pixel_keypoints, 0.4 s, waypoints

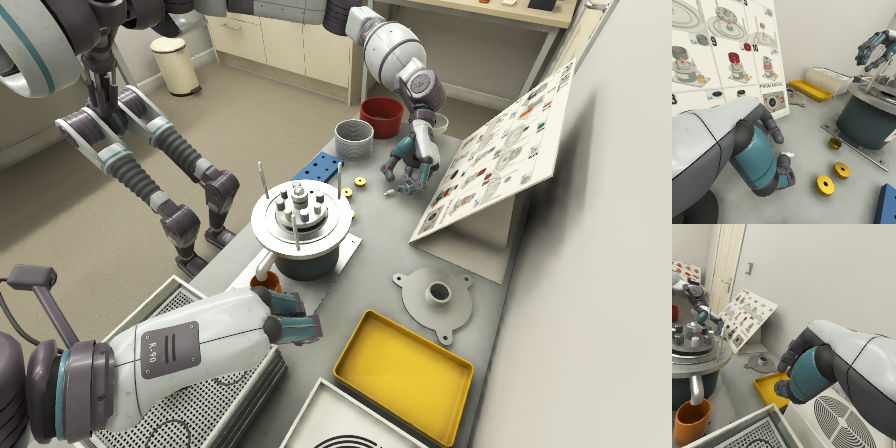R -64 123 364, 36 30 88, 89 -39 -23, 15, tips 21 40 153, 30 76 154, 6 75 154. L 139 -89 746, -59 75 29, -51 -63 59, 11, tips 24 -36 133, 26 -81 135, 9 -54 93. Base. Camera 540, 1 -63 -77

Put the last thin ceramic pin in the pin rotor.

R371653500t500500500i500500500m500500500 L584391509547445511557458506t500500500i500500500m500499500 B500500500
